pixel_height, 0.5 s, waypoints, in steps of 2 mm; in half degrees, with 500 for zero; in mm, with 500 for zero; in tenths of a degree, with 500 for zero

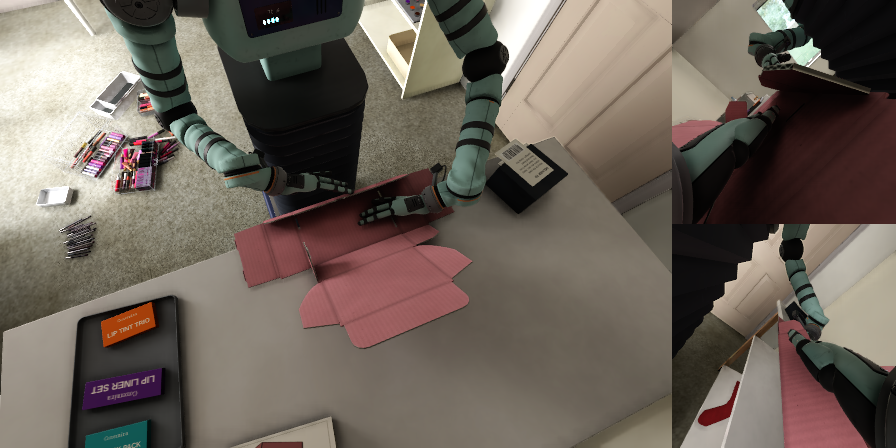R -48 663 366, 28 96 1, 96 -28 4, 26, tips 46 87 63, 22 118 84, -3 132 81. L 133 710 331, -34 94 0, 90 33 29, 25, tips 46 -87 62, 23 -120 81, 4 -130 84. Base. Camera 1473, 0 91 40, 100 0 0

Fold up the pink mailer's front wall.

R288185406501492489499t500500500i501502497m500496504 L386218375504501493485t501501500i500505505m500532523 B500500500
